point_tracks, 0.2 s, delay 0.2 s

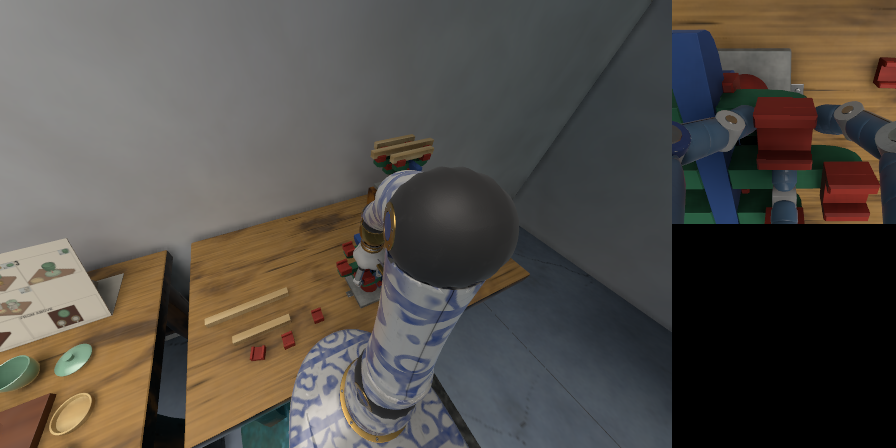R 93 156 692, -1 68 73, -99 -9 8, 36, tips 0 -27 146, 24 14 146, -20 12 145. Base. Head -24 45. Camera 802, 0 -71 -70
0: (369.6, 250.5, 0.605)
1: (374.2, 274.5, 0.690)
2: (355.8, 272.5, 0.695)
3: (0.000, -0.027, 0.146)
4: (0.024, 0.014, 0.146)
5: (-0.020, 0.012, 0.145)
base: (0.000, 0.000, 0.000)
head: (-0.422, 0.782)

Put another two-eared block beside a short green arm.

0: (369.2, 250.3, 0.604)
1: (374.5, 274.5, 0.689)
2: (354.9, 272.2, 0.694)
3: (0.000, -0.029, 0.147)
4: (0.025, 0.015, 0.146)
5: (-0.022, 0.013, 0.145)
